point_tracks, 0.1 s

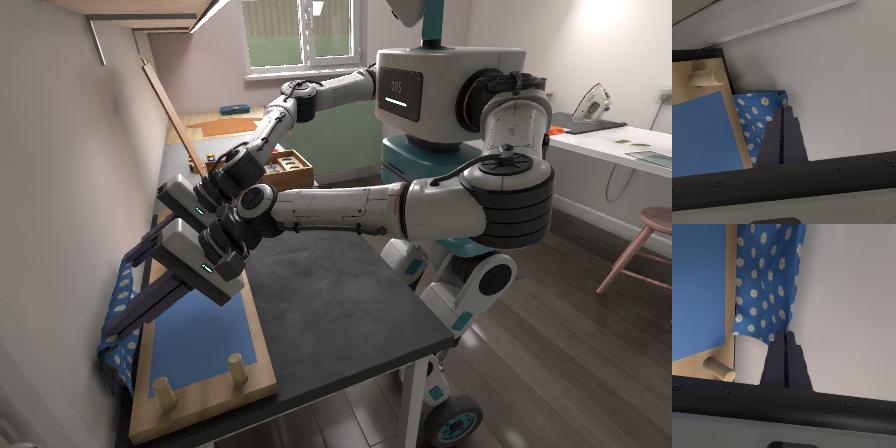R -371 62 621, -78 63 -2, -51 -64 -58, 2. L -300 144 467, -78 63 -2, -50 -64 -58, 2. Base. Camera 475, -3 -87 -49
0: (185.0, 215.5, 0.623)
1: (138.9, 259.8, 0.627)
2: (128.8, 252.9, 0.614)
10: (187.4, 272.0, 0.470)
11: (112.5, 322.8, 0.461)
12: (126.1, 330.0, 0.473)
base: (0.000, 0.000, 0.000)

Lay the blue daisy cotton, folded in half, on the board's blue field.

0: (194.3, 212.2, 0.627)
1: (152.7, 258.6, 0.636)
2: (141.4, 251.6, 0.622)
10: (199.7, 267.2, 0.474)
11: (130.7, 320.5, 0.470)
12: (143.3, 326.5, 0.481)
